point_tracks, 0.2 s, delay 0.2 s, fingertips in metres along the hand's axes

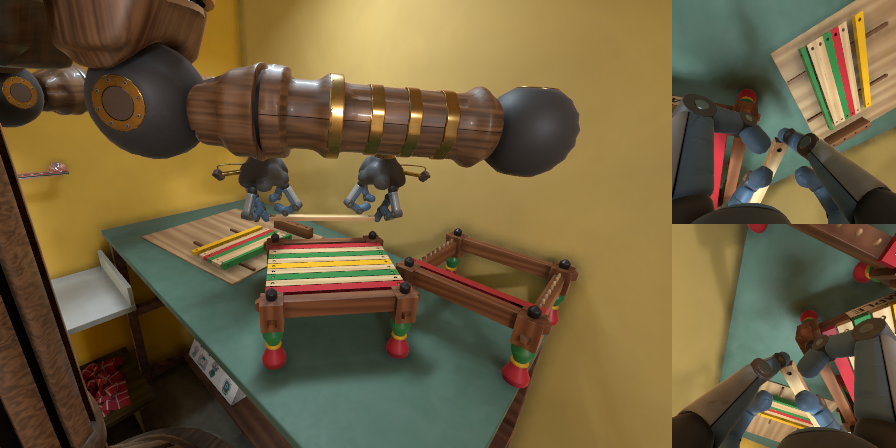R 114 -22 924, -5 85 52, -91 18 -37, 16, tips 0 -1 179, 34 0 132, 0 34 132, -34 0 132. L -189 -22 897, -6 81 58, -94 -24 24, 16, tips 0 1 179, 34 0 132, 0 -34 132, -34 0 132. Base. Camera 517, 3 -93 -37
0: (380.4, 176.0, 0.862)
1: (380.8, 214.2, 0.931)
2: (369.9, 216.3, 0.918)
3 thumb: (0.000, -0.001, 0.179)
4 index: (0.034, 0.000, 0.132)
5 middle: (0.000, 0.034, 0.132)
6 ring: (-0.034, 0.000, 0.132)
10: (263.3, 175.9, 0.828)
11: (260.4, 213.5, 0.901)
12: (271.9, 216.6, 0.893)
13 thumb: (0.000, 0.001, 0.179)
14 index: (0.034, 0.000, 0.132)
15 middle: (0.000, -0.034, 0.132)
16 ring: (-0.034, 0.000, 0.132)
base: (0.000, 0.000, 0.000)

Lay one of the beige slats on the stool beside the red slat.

0: (416.1, 184.6, 0.786)
1: (413.2, 226.5, 0.850)
2: (405.5, 227.4, 0.846)
3 thumb: (0.000, 0.011, 0.172)
6 ring: (-0.035, 0.000, 0.132)
10: (293.3, 178.2, 0.806)
11: (293.5, 217.1, 0.880)
12: (299.6, 219.3, 0.871)
13 thumb: (0.000, -0.012, 0.171)
14 index: (0.034, 0.000, 0.133)
15 middle: (0.000, -0.035, 0.132)
